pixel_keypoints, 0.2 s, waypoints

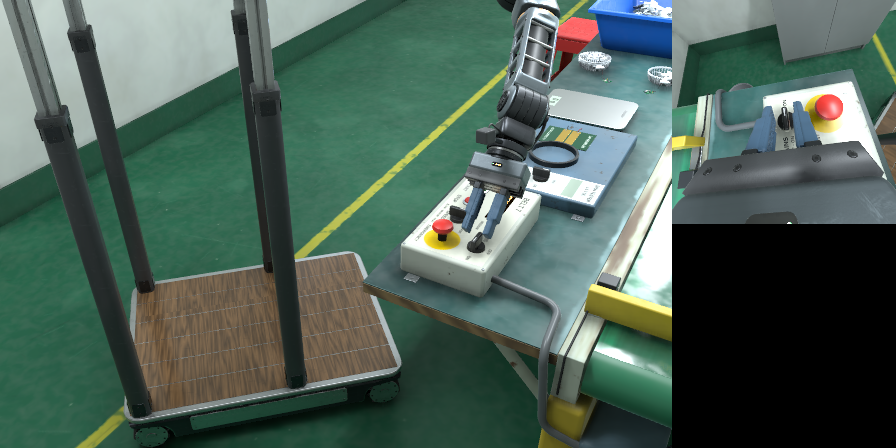R 242 5 1145, -37 92 -12, -84 -27 47, 27. Camera 1514, -4 -82 -56

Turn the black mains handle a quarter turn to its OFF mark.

R663417500648517503630508498
